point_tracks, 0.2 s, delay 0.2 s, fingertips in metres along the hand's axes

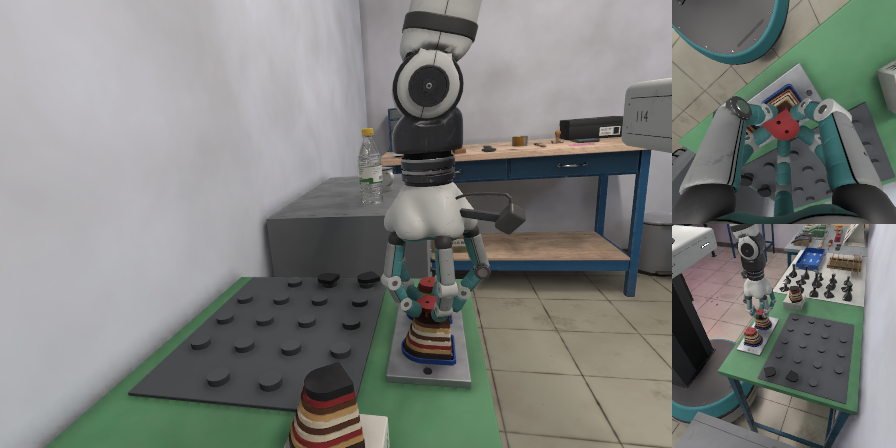R 120 95 488, 9 96 25, -97 3 25, 34, tips 0 -26 146, 24 -8 146, 15 20 146, -15 20 146, -24 -8 146. Base. Camera 303, -9 -96 -26
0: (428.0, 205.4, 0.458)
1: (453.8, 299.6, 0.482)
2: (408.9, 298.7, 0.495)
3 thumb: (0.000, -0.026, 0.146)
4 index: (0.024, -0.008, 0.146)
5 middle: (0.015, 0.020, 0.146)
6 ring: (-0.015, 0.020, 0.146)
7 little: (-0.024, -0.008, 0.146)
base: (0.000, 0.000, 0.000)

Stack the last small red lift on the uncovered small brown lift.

0: (428.0, 213.0, 0.460)
1: (447.3, 306.2, 0.486)
2: (415.0, 305.4, 0.496)
3 thumb: (0.000, -0.018, 0.142)
4 index: (0.014, -0.006, 0.142)
5 middle: (0.009, 0.012, 0.141)
6 ring: (-0.008, 0.012, 0.141)
7 little: (-0.014, -0.006, 0.142)
